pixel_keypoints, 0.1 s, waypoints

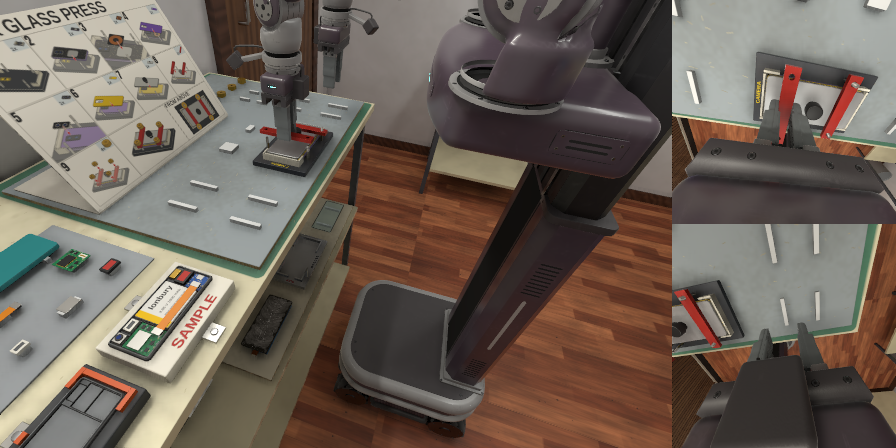R -10 -364 837, -7 73 68, 30 -63 71, 38. L -102 -192 690, -5 73 68, 30 -64 71, 17. Base. Camera 1253, 6 -73 -68

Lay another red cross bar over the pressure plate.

R498203501492289500498278500 L446278510453363500448370517 B501500500
